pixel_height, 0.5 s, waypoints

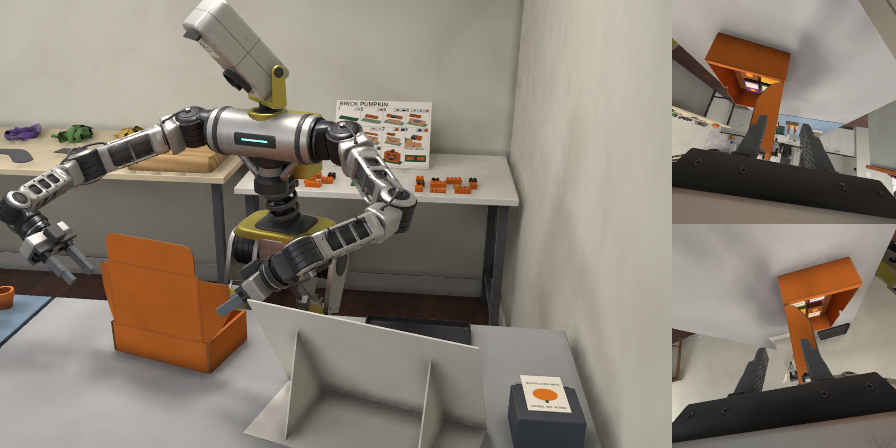R -569 666 1420, 72 63 -30, 40 -1 92, 46. L -215 667 1274, -72 63 28, -36 0 -93, 46. Base. Camera 853, 0 36 93, 100 0 0

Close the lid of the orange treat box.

R108273187498498499500 L206293187500502502500 B500500500
